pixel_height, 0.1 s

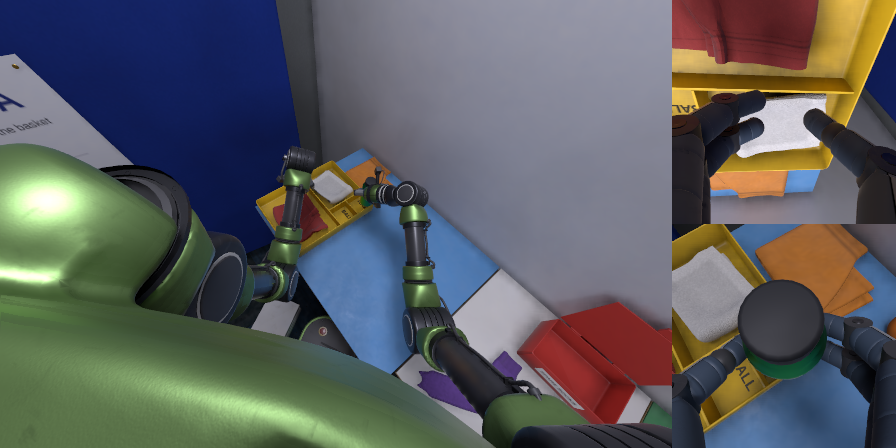R 125 668 528, -8 71 70, 99 0 11, 47, tips 0 -32 145, 12 32 146, -12 32 146. L -123 687 578, 9 98 18, -58 -10 81, 29, tips 0 24 146, 12 -22 147, -12 -22 147. Base. Camera 833, 0 87 49, 100 0 0

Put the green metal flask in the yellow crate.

R363186162500498500485t500518496i500485496m500484496 L304182147500500500499t500500500i500500500m500500500 B500500500
